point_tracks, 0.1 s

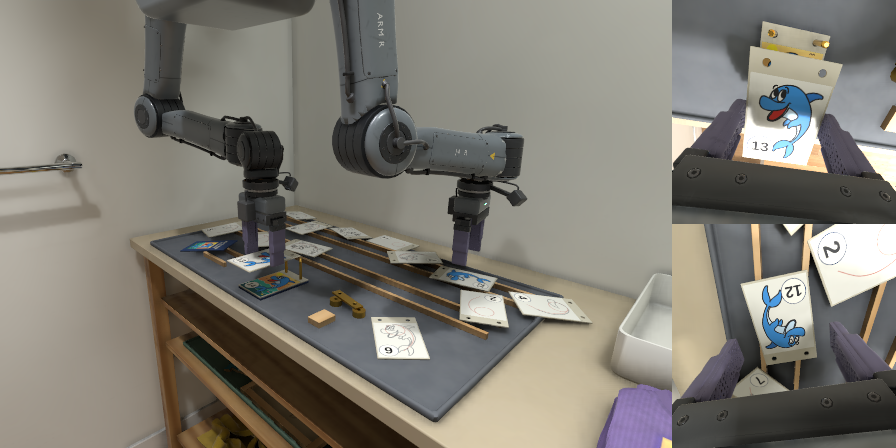R 279 59 855, -2 96 28, -56 23 -80, 94. L -147 60 817, -1 96 28, 70 21 -68, 79. Base. Camera 372, 1 -96 -28
0: (472.4, 195.4, 0.821)
1: (473.6, 243.4, 0.900)
2: (457.8, 258.5, 0.809)
10: (260.4, 194.7, 0.783)
11: (277.6, 259.0, 0.783)
12: (249.3, 246.5, 0.851)
base: (0.000, 0.000, 0.000)

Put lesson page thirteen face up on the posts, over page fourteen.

0: (469.3, 197.8, 0.826)
1: (470.7, 245.4, 0.905)
2: (454.8, 260.6, 0.814)
10: (263.8, 194.1, 0.789)
11: (279.7, 257.4, 0.792)
12: (253.6, 246.1, 0.854)
